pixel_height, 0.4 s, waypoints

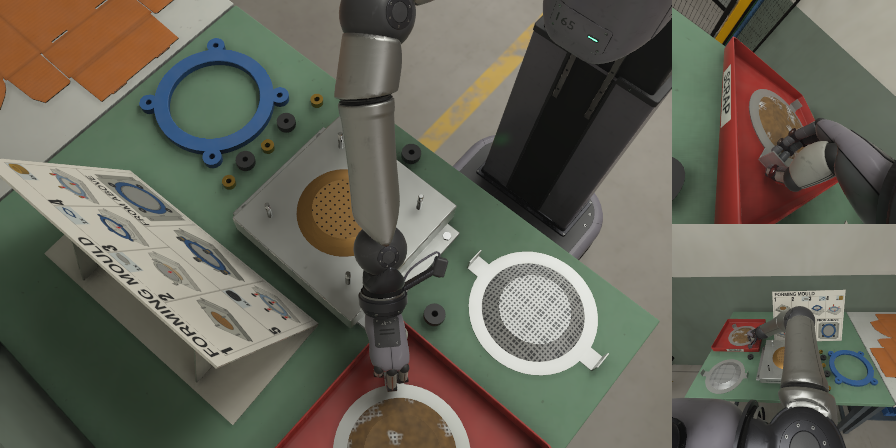R 54 964 183, 1 98 -19, 7 -19 -98, 12, tips 12 25 104, 19 49 105, 5 49 105, -8 35 47. Base. Camera 991, -3 92 39, 100 3 0

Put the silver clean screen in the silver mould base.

R404349071502488502515t501494500i500510500m500510500r500499508 B500500500
